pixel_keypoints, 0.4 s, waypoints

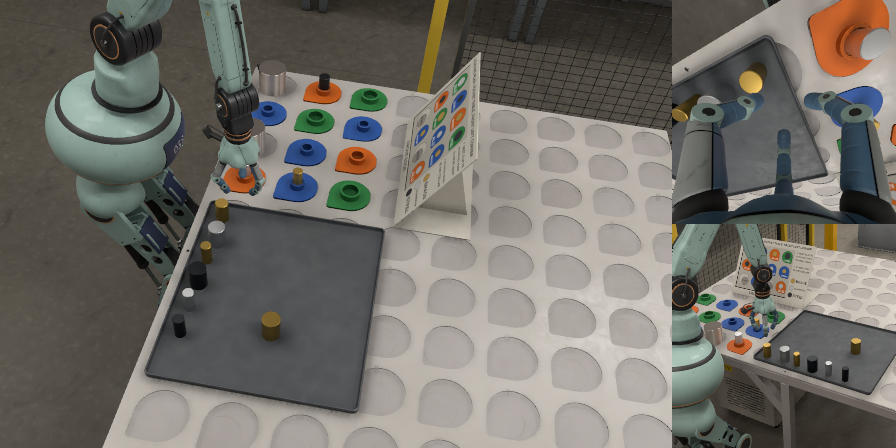R -227 -95 1673, -7 66 74, 88 -31 35, 53, tips 0 -34 146, 30 17 147, -30 17 147. Base. Camera 1292, 7 -67 -74

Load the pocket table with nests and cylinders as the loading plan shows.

R380438461365495466399491459t500500500i500500500m500500500
